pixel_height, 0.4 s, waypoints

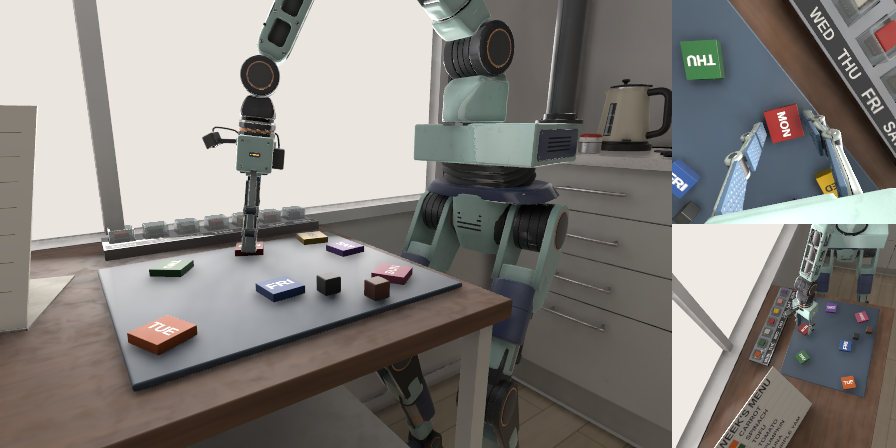R -161 195 737, -11 99 -2, -16 0 99, 61. Base. Camera 235, 0 23 97, 100 0 0

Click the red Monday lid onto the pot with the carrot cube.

R249238032500500500500 B500500500
